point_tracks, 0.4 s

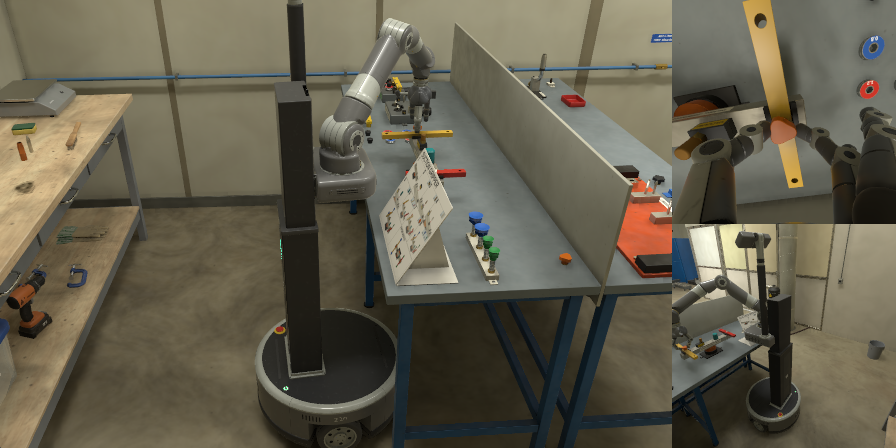R 345 -415 2470, 1 86 51, 18 -51 84, 28, tips 0 -27 175, 30 105 172, 0 24 177, -30 97 176. Base. Camera 1078, -1 -86 -51
0: (418.7, 96.8, 2.409)
1: (416.6, 126.5, 2.450)
2: (417.2, 122.3, 2.490)
3: (0.000, -0.027, 0.175)
4: (0.030, 0.105, 0.172)
5: (0.000, 0.024, 0.177)
6: (-0.030, 0.097, 0.176)
base: (0.000, 0.000, 0.000)

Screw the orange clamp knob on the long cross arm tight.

0: (418.9, 96.7, 2.408)
1: (414.0, 125.1, 2.462)
2: (420.3, 123.5, 2.476)
3: (0.000, -0.002, 0.165)
4: (0.030, 0.099, 0.175)
5: (0.000, -0.014, 0.159)
6: (-0.030, 0.094, 0.177)
